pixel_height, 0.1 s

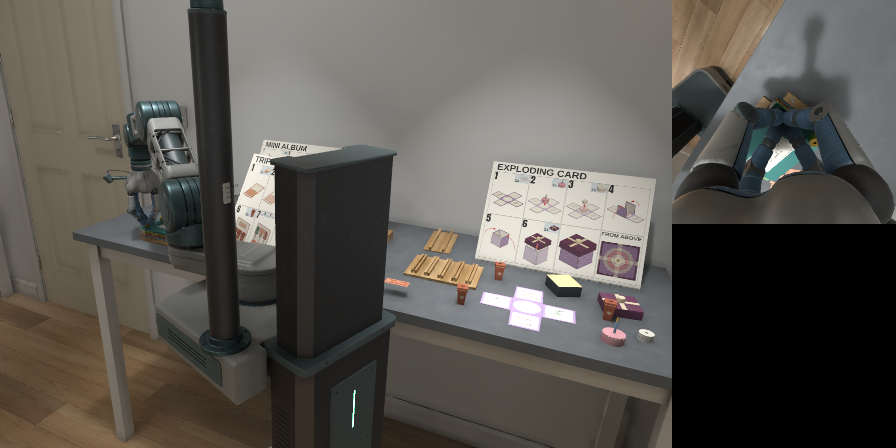R -572 501 1407, 0 100 0, 50 0 87, 6, tips 0 -12 156, 11 0 155, 0 13 156, -13 0 156. Base. Camera 557, 1 33 94, 100 -3 0

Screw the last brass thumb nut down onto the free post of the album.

R146219052500503500494t500504498i495500497m500493496r505500498 B500500500
